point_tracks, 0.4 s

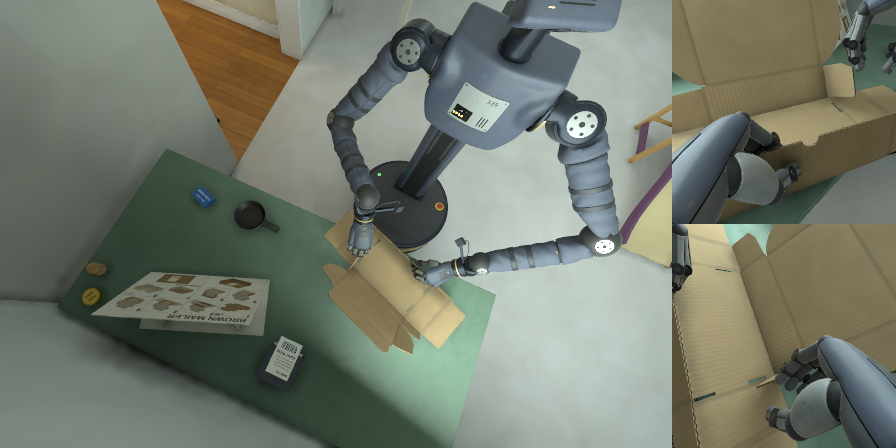R 92 65 1126, -5 21 98, -5 98 -22, 25, tips 15 27 125, 21 67 125, 4 67 126, -12 67 122, -28 70 109. L 290 151 1176, -48 -15 87, 73 -61 30, 0, tips 24 -45 121, 22 -55 126, 4 -51 125, -12 -49 121, -28 -49 109. Base. Camera 1981, 5 -28 -96
0: (366.4, 235.6, 1.009)
1: (361.7, 235.2, 1.131)
2: (361.3, 248.1, 1.121)
3: (0.015, 0.027, 0.125)
4: (0.021, 0.067, 0.125)
5: (0.004, 0.067, 0.126)
6: (-0.012, 0.067, 0.122)
7: (-0.028, 0.070, 0.109)
10: (440.3, 274.0, 1.073)
11: (416.9, 262.8, 1.179)
12: (413.3, 266.4, 1.173)
13: (0.024, -0.045, 0.121)
14: (0.022, -0.055, 0.126)
15: (0.004, -0.051, 0.125)
16: (-0.012, -0.049, 0.121)
17: (-0.028, -0.049, 0.109)
base: (0.000, 0.000, 0.000)

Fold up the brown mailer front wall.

0: (364.9, 231.1, 1.016)
1: (360.3, 232.7, 1.138)
2: (360.6, 245.6, 1.126)
3: (0.015, 0.026, 0.124)
4: (0.021, 0.067, 0.126)
7: (-0.028, 0.069, 0.110)
10: (439.7, 272.4, 1.086)
11: (416.9, 261.4, 1.193)
12: (413.3, 265.1, 1.187)
13: (0.021, -0.072, 0.106)
14: (0.019, -0.034, 0.116)
15: (0.005, -0.041, 0.120)
16: (-0.011, -0.044, 0.119)
